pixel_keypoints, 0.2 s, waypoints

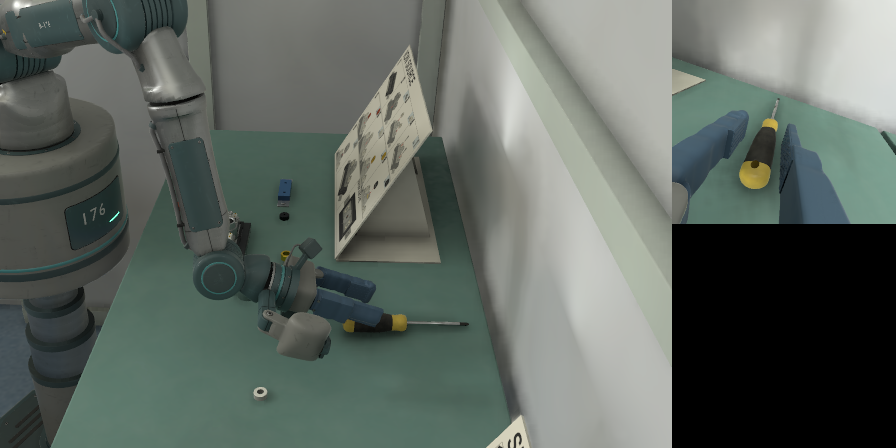R 56 139 1159, 91 30 27, 7 53 -84, 45. Camera 1601, 3 -85 -53

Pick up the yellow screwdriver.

R463614510
